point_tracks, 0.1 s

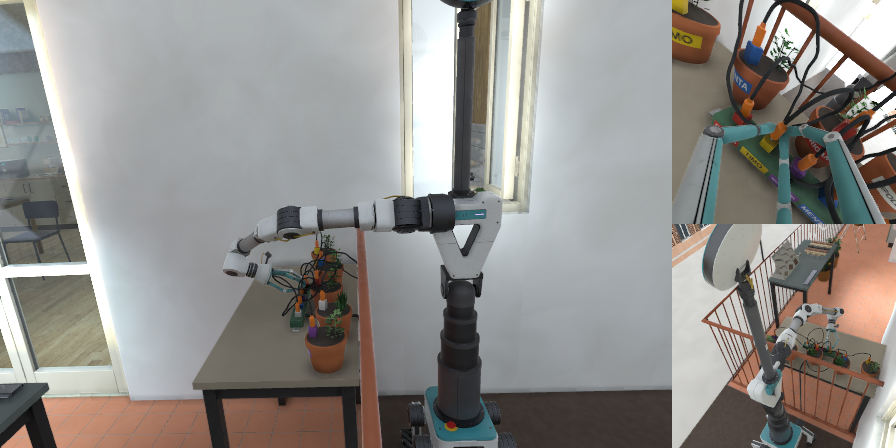R -137 248 1636, 91 29 28, 23 20 -95, 6, tips 0 -20 197, 3 2 199, -3 2 199. Base. Camera 746, -6 -96 -27
0: (274.4, 275.4, 1.602)
1: (301.6, 281.8, 1.648)
2: (302.6, 283.9, 1.624)
3: (0.000, -0.020, 0.197)
4: (0.003, 0.002, 0.199)
5: (-0.003, 0.002, 0.199)
base: (0.000, 0.000, 0.000)

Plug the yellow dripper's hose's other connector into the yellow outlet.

0: (274.5, 276.0, 1.602)
1: (300.6, 280.0, 1.677)
2: (303.8, 287.1, 1.596)
3: (0.000, 0.017, 0.181)
4: (-0.046, -0.026, 0.162)
5: (0.046, -0.027, 0.162)
